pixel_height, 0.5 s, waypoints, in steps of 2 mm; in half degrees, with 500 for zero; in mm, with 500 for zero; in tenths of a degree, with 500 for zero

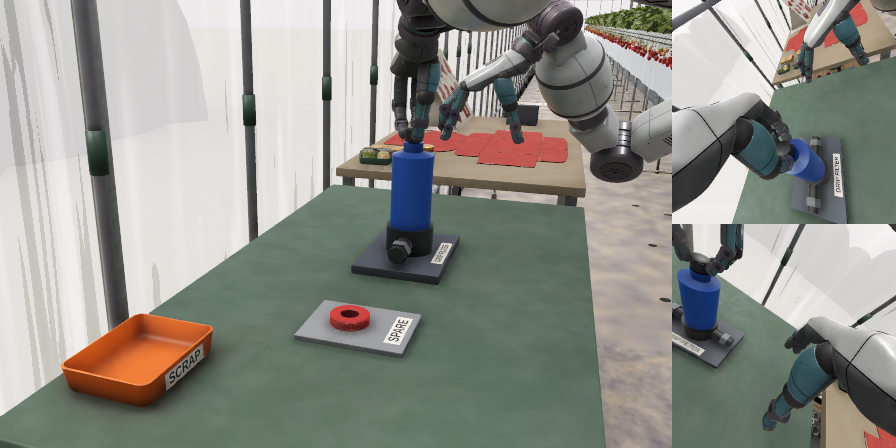R 296 217 1275, 0 100 0, -95 0 31, 119, tips 21 -14 152, 30 130 154, 6 130 155. L 135 176 1078, 1 100 -1, 19 -2 -98, 21, tips 20 -37 153, 34 -78 154, 8 -78 154. Base. Camera 1171, 0 31 95, 100 -1 0

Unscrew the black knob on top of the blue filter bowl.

R480132477t500500500 L413128497501421502485t504473491i498512496m500512496 B501500500
